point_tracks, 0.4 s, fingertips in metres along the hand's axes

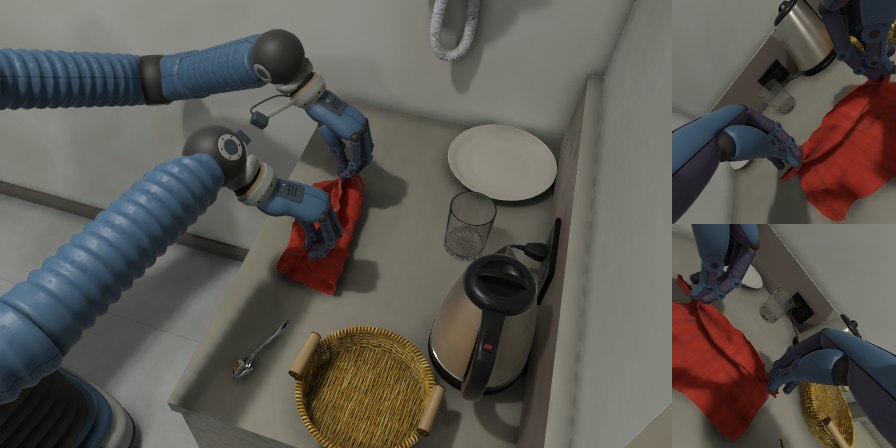R -36 29 971, 15 64 75, 99 -3 -17, 0, tips 14 33 144, 23 43 143, 6 45 142, -11 42 138. L 17 -96 1076, 12 67 73, -91 -22 36, 0, tips 14 -33 144, 23 -41 142, 6 -42 142, -11 -41 137. Camera 1613, -1 -64 -77
0: (298.5, 190.5, 0.880)
1: (306.7, 241.1, 0.972)
2: (318.8, 240.8, 0.969)
3 thumb: (0.014, 0.033, 0.144)
4 index: (0.023, 0.043, 0.143)
5 middle: (0.006, 0.045, 0.142)
6 ring: (-0.011, 0.042, 0.138)
10: (336.1, 116.7, 0.989)
11: (339.3, 168.9, 1.080)
12: (349.4, 171.0, 1.073)
13 thumb: (0.014, -0.033, 0.144)
14 index: (0.023, -0.041, 0.142)
15 middle: (0.006, -0.042, 0.142)
16 ring: (-0.011, -0.041, 0.137)

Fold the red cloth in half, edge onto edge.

0: (263.8, 197.5, 0.918)
1: (279.1, 245.3, 1.010)
2: (290.4, 244.7, 1.005)
3 thumb: (0.016, 0.045, 0.143)
4 index: (0.021, 0.036, 0.140)
5 middle: (0.006, 0.042, 0.141)
10: (305.3, 124.7, 1.028)
11: (314.9, 175.7, 1.116)
12: (324.3, 177.3, 1.108)
13 thumb: (0.015, -0.043, 0.143)
14 index: (0.021, -0.036, 0.139)
15 middle: (0.006, -0.039, 0.141)
